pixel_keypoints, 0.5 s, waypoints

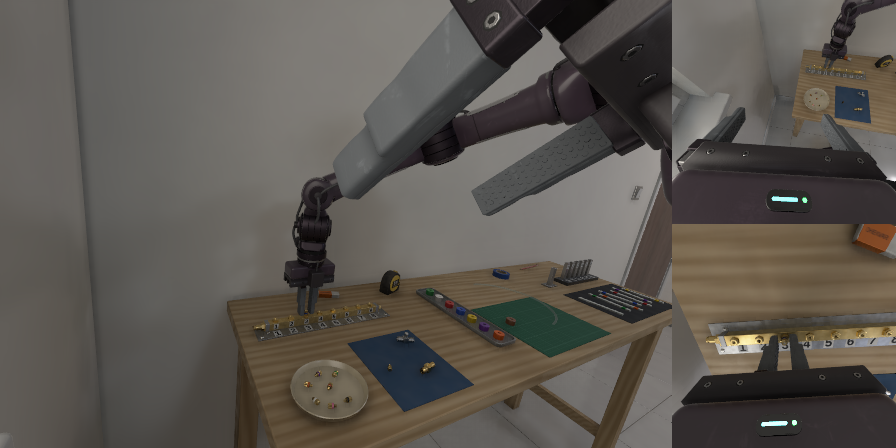R -73 206 751, -11 96 24, 87 -2 49, 16. L 59 -23 170, -55 46 70, 80 5 60, 110. Camera 425, 11 -97 -23

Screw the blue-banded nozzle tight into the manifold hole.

R474556501469630490470619512 L897112499661456500515410500
